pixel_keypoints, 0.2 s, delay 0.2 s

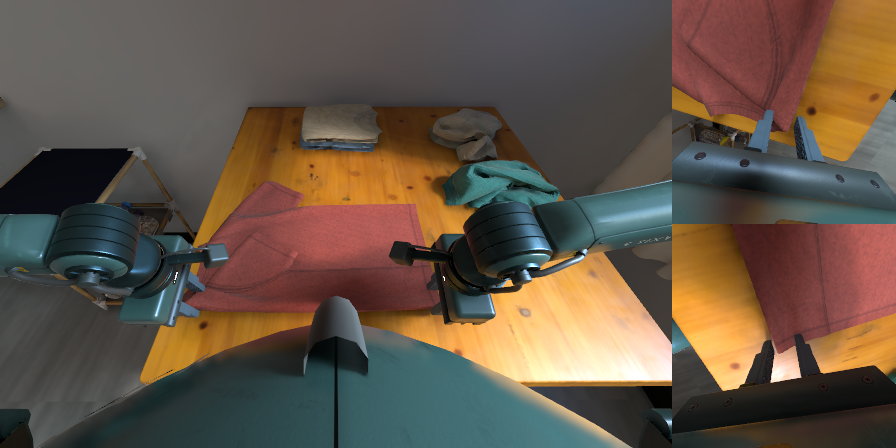R 164 119 453, 0 50 87, 1 -87 50, 30. L -231 122 450, 0 50 87, 1 87 -50, 30. Base. Head 0 50. Camera 1202, 0 -64 -77

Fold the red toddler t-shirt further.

R638526442610609438602564449 L304530446343613441354566452 B500500500 E500500
